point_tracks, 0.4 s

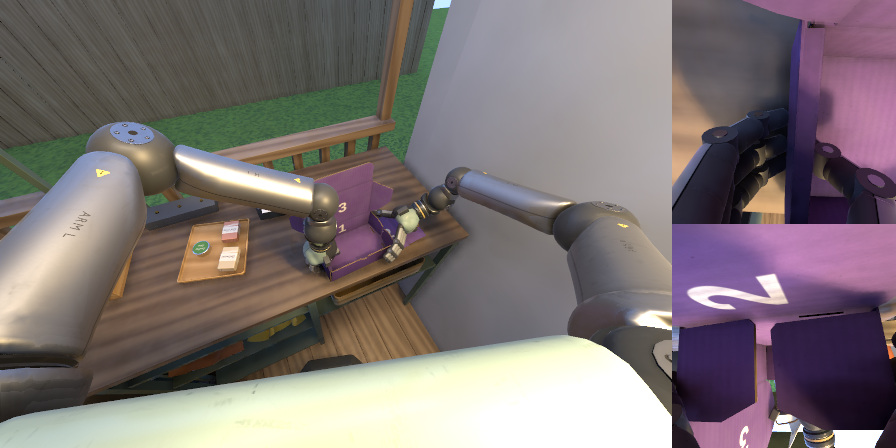R 128 37 741, -83 50 26, 29 77 -56, 126, tips 0 -94 133, 23 91 135, 0 92 135, -23 92 134. L -49 120 706, -6 49 87, 91 -32 24, 8, tips 0 22 143, 23 -4 147, 0 -4 143, -23 -2 146. Base. Head -7 53. Camera 660, 0 -60 -80
0: (406.8, 215.8, 0.710)
1: (365.6, 217.5, 0.782)
2: (383.0, 253.0, 0.700)
3: (0.000, -0.094, 0.133)
4: (0.023, 0.091, 0.135)
5: (0.000, 0.092, 0.135)
6: (-0.023, 0.092, 0.134)
10: (319.5, 245.8, 0.601)
11: (323.7, 259.4, 0.709)
12: (315.4, 262.6, 0.702)
13: (0.000, 0.022, 0.143)
14: (0.023, -0.004, 0.147)
15: (0.000, -0.004, 0.143)
16: (-0.023, -0.002, 0.146)
base: (0.000, 0.000, 0.000)
head: (-0.125, 0.925)

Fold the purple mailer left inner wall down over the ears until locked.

0: (406.1, 216.0, 0.710)
1: (364.9, 218.1, 0.781)
2: (382.7, 253.5, 0.699)
3: (0.000, -0.089, 0.136)
4: (0.023, 0.092, 0.134)
5: (0.000, 0.091, 0.135)
6: (-0.023, 0.093, 0.135)
10: (319.7, 245.2, 0.602)
11: (326.4, 257.9, 0.712)
12: (313.5, 263.1, 0.701)
13: (0.000, 0.029, 0.144)
14: (0.023, -0.013, 0.146)
15: (0.000, -0.017, 0.145)
16: (-0.023, -0.012, 0.145)
head: (-0.127, 0.927)
